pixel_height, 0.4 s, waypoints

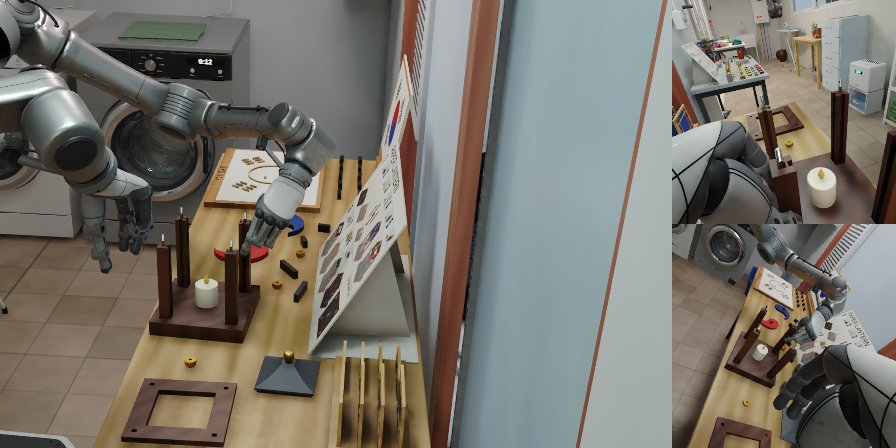R -275 540 1072, 1 100 0, 35 0 94, 45, tips 14 20 134, 26 81 135, 7 81 135, -11 43 71. L -136 722 1475, -46 89 -3, 5 6 100, 4, tips 16 -37 133, 17 -65 135, 7 -48 68, -11 -47 60. Base. Camera 842, 2 41 91, 100 -4 0

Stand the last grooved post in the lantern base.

R116251301500500500501t500500500i500500500m500500500r500500500 L246247118500498500496t506462481i508538479m500500501r500500500 B500500500
